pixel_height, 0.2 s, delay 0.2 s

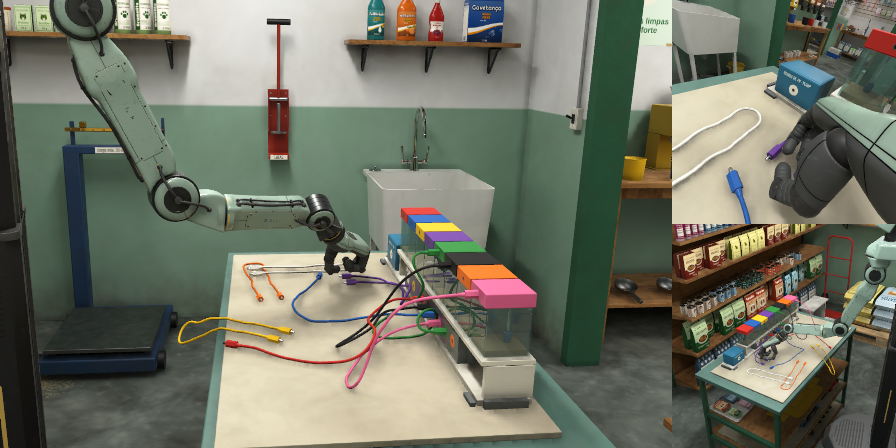R 27 556 1704, -15 93 34, 86 -5 50, 5, tips 22 39 129, 24 74 131, 8 52 89, -14 48 80. Base. Camera 595, 0 24 97, 100 -2 0

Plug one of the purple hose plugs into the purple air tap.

R341279012501501500499t500499500i499500500m500500499r500500500 B500500500
